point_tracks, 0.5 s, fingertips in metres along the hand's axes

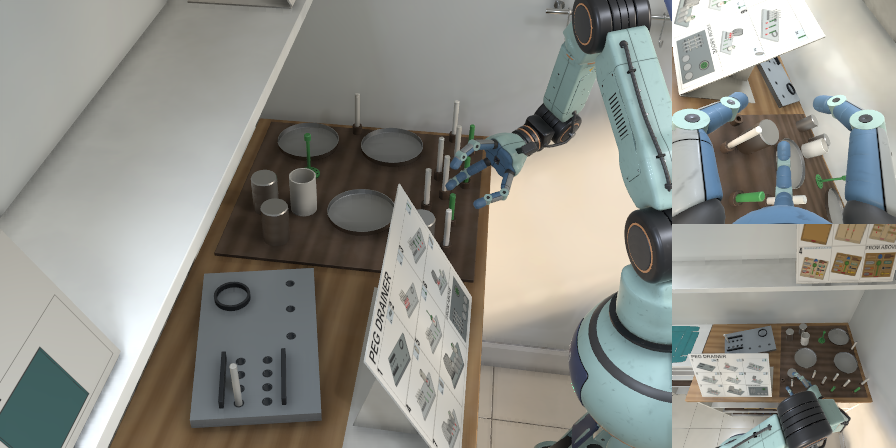R 247 -81 1610, -81 52 -27, -59 -73 36, 78, tips 0 -53 147, 39 23 147, -37 21 147. Base. Camera 1148, -2 -77 -64
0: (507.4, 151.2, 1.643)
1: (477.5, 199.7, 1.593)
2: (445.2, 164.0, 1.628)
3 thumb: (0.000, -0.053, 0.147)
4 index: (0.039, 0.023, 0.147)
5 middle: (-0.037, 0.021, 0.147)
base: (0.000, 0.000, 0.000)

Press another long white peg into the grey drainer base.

0: (496.3, 140.6, 1.637)
1: (472.2, 195.4, 1.610)
2: (446.1, 173.7, 1.615)
3 thumb: (0.000, -0.032, 0.147)
4 index: (0.025, 0.015, 0.147)
5 middle: (-0.024, 0.014, 0.147)
